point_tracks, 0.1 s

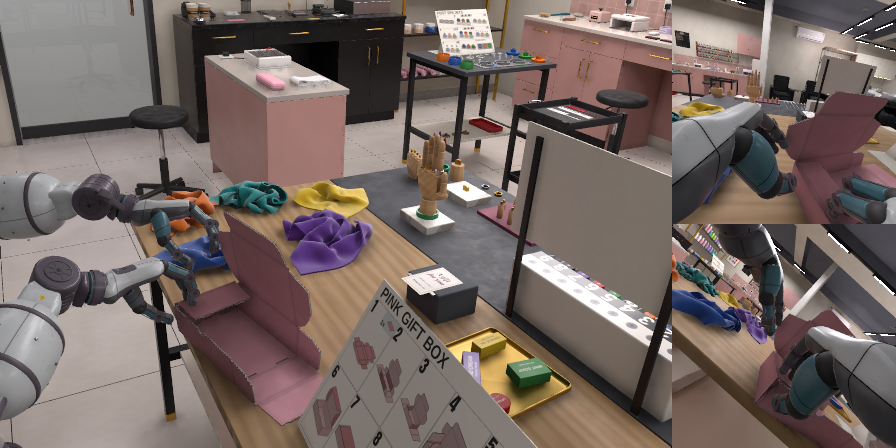R -327 169 1283, 50 66 56, 65 -71 25, 37, tips 22 30 153, 29 88 155, 6 86 154. L -299 60 1368, 57 82 -9, -77 48 -42, 46, tips 21 -26 153, 30 -91 155, 6 -92 154. Base. Camera 794, 3 -90 -44
0: (135.0, 269.2, 1.216)
1: (165.1, 315.7, 1.276)
2: (184.9, 295.1, 1.290)
3: (0.022, 0.030, 0.153)
4: (0.029, 0.088, 0.155)
5: (0.006, 0.086, 0.154)
10: (168.2, 205.6, 1.379)
11: (185.0, 258.1, 1.354)
12: (210.8, 243.0, 1.382)
13: (0.021, -0.026, 0.153)
14: (0.030, -0.091, 0.155)
15: (0.006, -0.092, 0.154)
base: (0.000, 0.000, 0.000)

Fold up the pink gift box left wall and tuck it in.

0: (136.7, 271.5, 1.219)
1: (168.3, 316.0, 1.280)
2: (183.1, 301.1, 1.291)
3: (0.021, 0.031, 0.153)
4: (0.030, 0.079, 0.153)
10: (175.5, 203.8, 1.363)
11: (189.2, 258.6, 1.355)
12: (212.4, 246.7, 1.362)
13: (0.021, -0.026, 0.154)
14: (0.030, -0.090, 0.154)
15: (0.006, -0.091, 0.154)
